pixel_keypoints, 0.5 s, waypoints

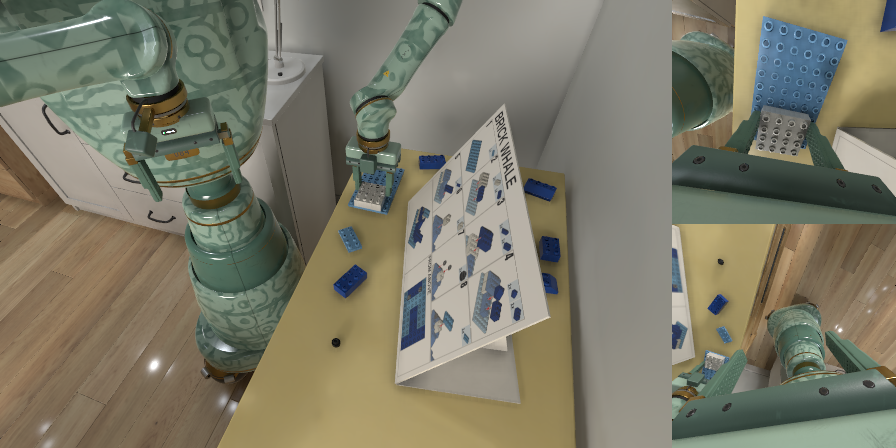R -210 -62 582, 7 67 74, -96 24 -12, 110. L 88 -87 901, 8 67 74, 93 22 -29, 63. Base. Camera 646, -7 -67 -74

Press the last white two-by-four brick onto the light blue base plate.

R331334500 L536386510551453510522444506 B500500500
